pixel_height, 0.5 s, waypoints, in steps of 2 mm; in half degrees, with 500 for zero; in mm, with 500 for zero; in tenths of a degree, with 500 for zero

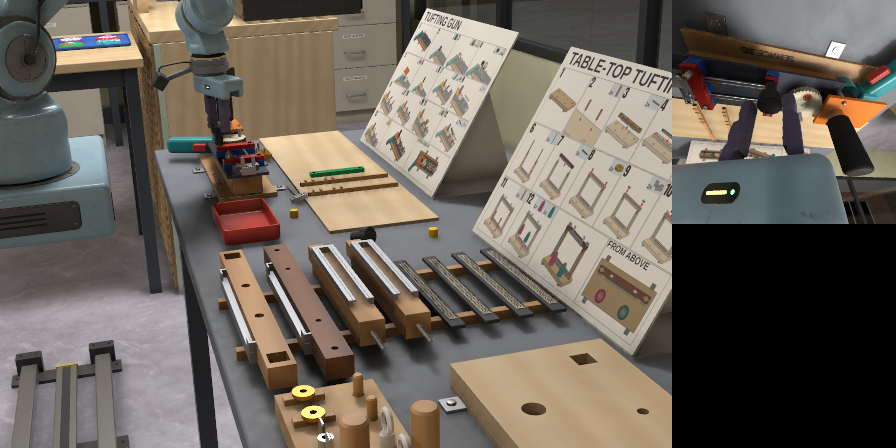R -233 357 1592, 0 100 2, -62 -1 78, 32. Base. Camera 1218, -1 33 94, 100 4 0

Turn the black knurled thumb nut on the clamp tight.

R209123431500364499500 B500500500
